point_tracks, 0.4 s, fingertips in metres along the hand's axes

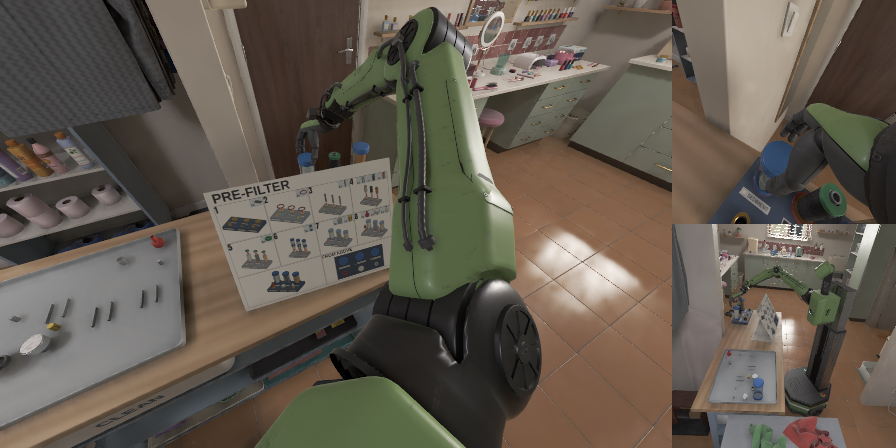R -96 -227 737, -23 75 63, -53 -63 56, 69, tips 15 5 124, 24 89 126, 6 89 125, -10 40 66. Base. Head -49 48. Camera 564, 0 -66 -75
0: (311.6, 115.8, 0.662)
1: (312.3, 160.4, 0.712)
2: (299.7, 147.9, 0.762)
3 thumb: (0.015, 0.005, 0.124)
4 index: (0.024, 0.089, 0.126)
5 middle: (0.006, 0.089, 0.125)
6 ring: (-0.010, 0.040, 0.066)
base: (0.000, 0.000, 0.000)
head: (-0.850, 0.845)

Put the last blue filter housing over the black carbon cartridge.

0: (298.7, 112.5, 0.630)
1: (305.6, 158.9, 0.688)
2: (288.6, 146.7, 0.732)
3 thumb: (0.015, 0.004, 0.124)
4 index: (0.024, 0.090, 0.125)
5 middle: (0.006, 0.090, 0.125)
6 ring: (-0.010, 0.040, 0.065)
head: (-0.849, 0.845)
